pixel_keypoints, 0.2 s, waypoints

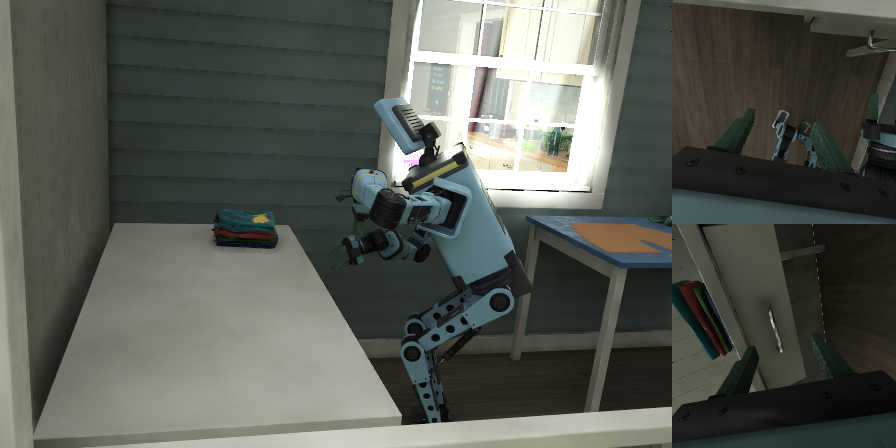R -19 141 2521, -93 36 -13, 30 90 32, 69. L 74 39 2240, -14 96 23, -9 -24 97, 72. Base. Camera 1514, 8 -96 -26

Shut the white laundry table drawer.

R529531504498531504506564505 L524466500518510502521521498 B500500500
